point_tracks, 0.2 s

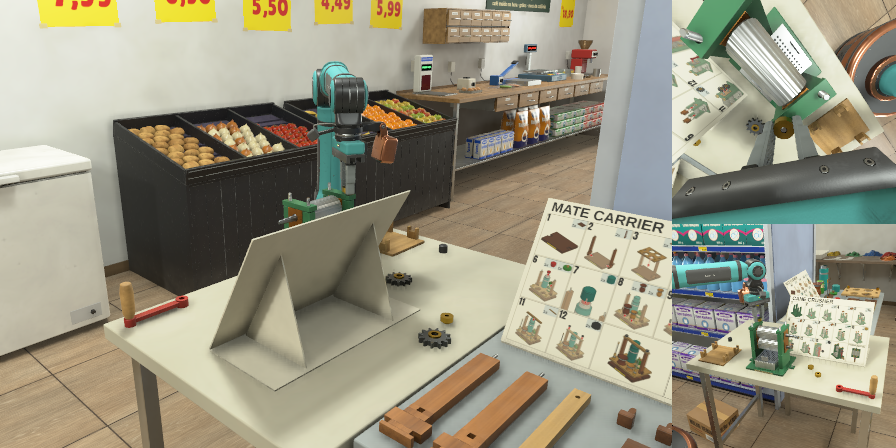R 29 -90 1437, 0 95 31, -31 -30 90, 25. Base. Camera 1401, 0 -95 -31
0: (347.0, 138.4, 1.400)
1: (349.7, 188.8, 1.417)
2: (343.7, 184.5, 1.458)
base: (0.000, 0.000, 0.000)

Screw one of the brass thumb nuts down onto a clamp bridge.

0: (347.1, 138.6, 1.400)
1: (346.0, 187.8, 1.428)
2: (347.4, 185.8, 1.447)
